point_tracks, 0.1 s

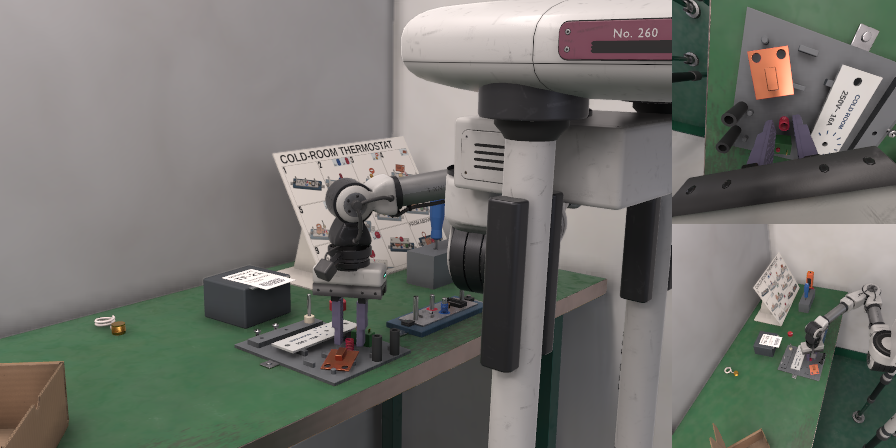R 22 183 1294, 0 98 20, -97 -4 23, 25. Base. Camera 1284, -1 -98 -21
0: (348.8, 264.1, 1.269)
1: (362.5, 337.1, 1.288)
2: (335.3, 334.9, 1.299)
base: (0.000, 0.000, 0.000)

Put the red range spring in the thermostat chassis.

0: (348.6, 264.0, 1.269)
1: (357.9, 336.6, 1.290)
2: (339.8, 335.2, 1.297)
